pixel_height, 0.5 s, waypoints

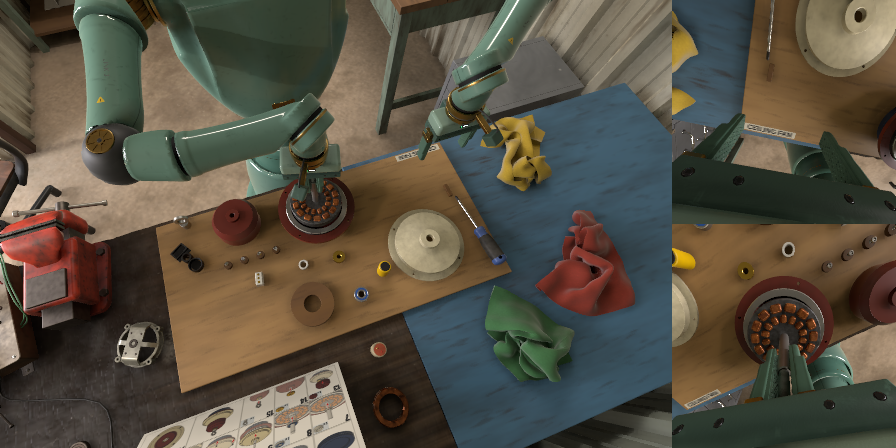R -47 636 349, 0 100 1, -100 0 -6, 14. L 245 638 450, 0 100 1, -94 0 -34, 94. Base. Camera 801, 0 93 38, 100 0 0

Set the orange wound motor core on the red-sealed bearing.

R313186158500500500486 L441146163
